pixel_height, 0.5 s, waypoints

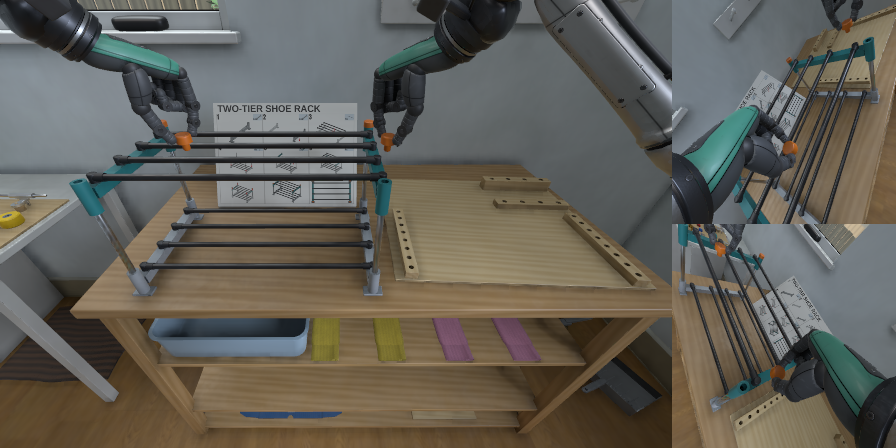R 83 145 433, -7 99 8, -64 -11 76, 9, tips 16 29 124, 16 61 126, 7 45 63, -10 43 56, -22 42 51. L -240 144 432, 7 99 8, -64 11 -76, 10, tips 15 -29 124, 15 -62 125, 7 -45 63, -10 -43 57, -21 -42 51. Base. Head 0 27. Camera 470, 0 60 80, 100 0 0

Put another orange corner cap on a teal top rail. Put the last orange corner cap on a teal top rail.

R389132324500500499491t502518495i502482494m500500500r500500500l501499500 L180130326500501500490t501493498i501507498m500500500r500500500l500501500 B475591499
